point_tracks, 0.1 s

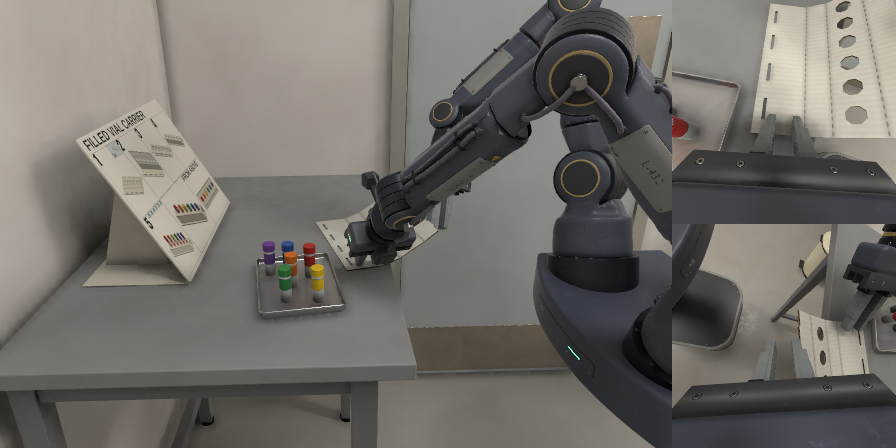R 202 -5 1041, -16 96 -23, -90 -24 -37, 19. L 59 64 978, -17 44 88, 96 -12 25, 20. Base. Camera 448, -2 -93 -38
0: (443.0, 164.4, 1.068)
1: (444.3, 222.8, 1.048)
2: (428.2, 218.2, 1.034)
10: (382.5, 229.4, 0.872)
11: (376.3, 255.5, 0.983)
12: (356.0, 258.3, 0.973)
base: (0.000, 0.000, 0.000)

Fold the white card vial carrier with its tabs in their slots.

0: (426.3, 147.5, 1.043)
1: (435.4, 207.1, 1.029)
2: (417.6, 205.2, 1.016)
10: (382.3, 231.3, 0.875)
11: (376.5, 257.5, 0.985)
12: (356.2, 260.4, 0.975)
